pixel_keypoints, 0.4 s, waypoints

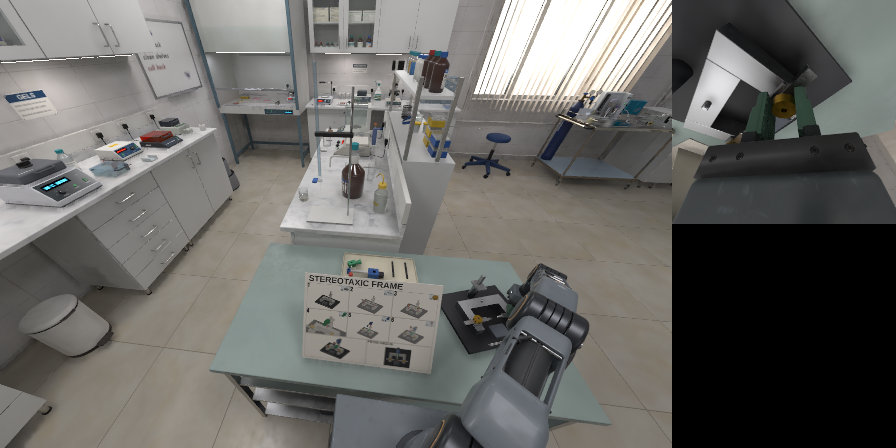R 648 313 808, 0 78 63, 88 29 -37, 27. Base. Camera 830, 0 -77 -63

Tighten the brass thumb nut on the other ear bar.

R696599500668621507688635493 B500500500
